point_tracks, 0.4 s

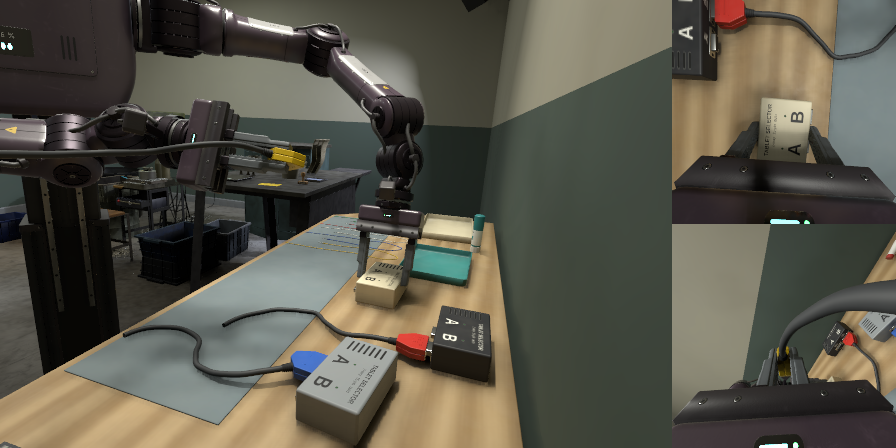R -71 -85 493, 98 16 -11, -17 98 -12, 15. L 84 92 693, -14 99 0, -92 -13 36, 69. Camera 299, 5 -97 -25
0: (191.2, 143.8, 0.507)
1: (281.7, 143.2, 0.495)
2: (276.6, 169.4, 0.491)
10: (391.4, 208.1, 0.693)
11: (358.4, 269.7, 0.709)
12: (406.5, 278.7, 0.677)

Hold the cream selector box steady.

0: (191.4, 143.8, 0.507)
1: (280.9, 148.8, 0.494)
2: (278.0, 163.8, 0.492)
10: (392.0, 197.9, 0.688)
11: (361.4, 260.6, 0.703)
12: (404.5, 268.3, 0.674)
